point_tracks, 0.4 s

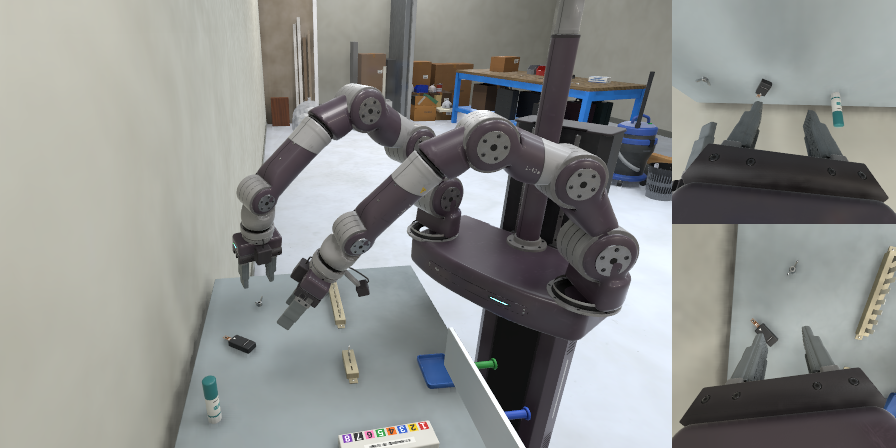R -179 121 980, -11 80 59, 88 -20 44, 49. L -93 177 875, -56 72 42, -16 40 -90, 58. Base. Camera 1467, -1 -91 -41
0: (256.4, 235.0, 0.909)
1: (241.5, 280.3, 0.965)
2: (270.7, 272.5, 0.995)
10: (321.5, 270.8, 0.825)
11: (284.2, 322.2, 0.840)
12: (293.9, 299.6, 0.910)
base: (0.000, 0.000, 0.000)

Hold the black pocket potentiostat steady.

0: (244.5, 258.4, 0.911)
1: (225.2, 305.2, 0.952)
2: (248.6, 291.5, 1.002)
10: (299.9, 289.5, 0.860)
11: (255.7, 324.6, 0.892)
12: (275.0, 304.3, 0.958)
